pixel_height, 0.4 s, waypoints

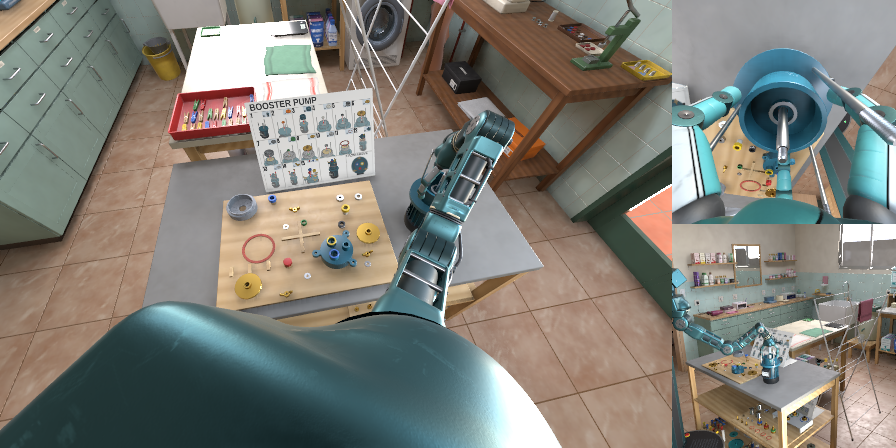R 292 546 479, 0 100 0, -2 0 -100, 110, tips 0 -63 152, 55 32 153, -55 31 153. Base. Head 34 57. Camera 737, 0 84 54, 100 0 0

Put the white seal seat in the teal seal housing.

R455155301500500500501t500500500i500500500m499500500 B500500500
